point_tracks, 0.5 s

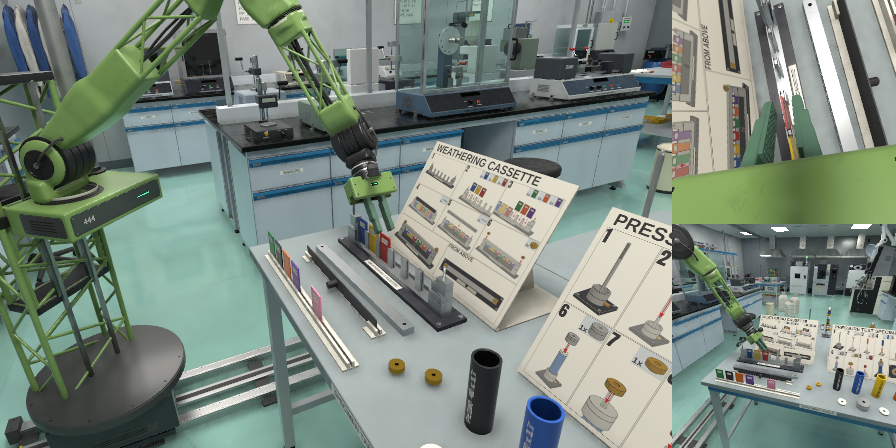R 115 20 985, 29 93 -23, -91 20 -37, 21. Base. Camera 519, -4 -92 -40
0: (368.4, 184.4, 1.013)
1: (392.3, 229.7, 0.993)
2: (377.0, 233.3, 0.978)
base: (0.000, 0.000, 0.000)

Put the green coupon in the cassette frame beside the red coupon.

0: (331.5, 180.3, 1.035)
1: (353.6, 224.6, 1.012)
2: (337.8, 227.8, 0.997)
